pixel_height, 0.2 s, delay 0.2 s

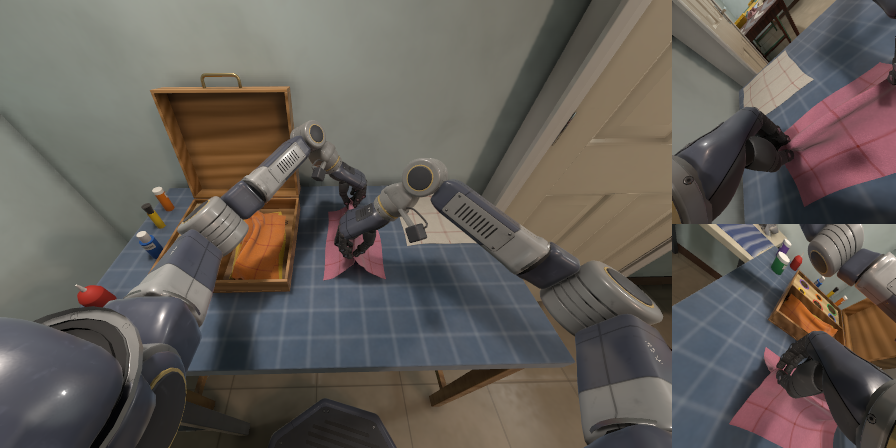R 44 453 341, 0 100 0, -100 0 2, 0, tips 15 45 121, 20 59 124, 4 58 124, -13 56 122, -28 57 109. L 48 477 540, 2 100 0, -100 2 -1, 0, tips 15 -39 125, 22 -52 126, 4 -50 125, -12 -47 122, -28 -49 109. Base. Head 14 46. Camera 533, 0 72 69, 100 0 0

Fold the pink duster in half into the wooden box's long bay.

R354246104t501504499i500495499m500499499r500500500l500501500 L350194097500497501500t501483494i498511496m501504498r500500500l500500500 B500500500
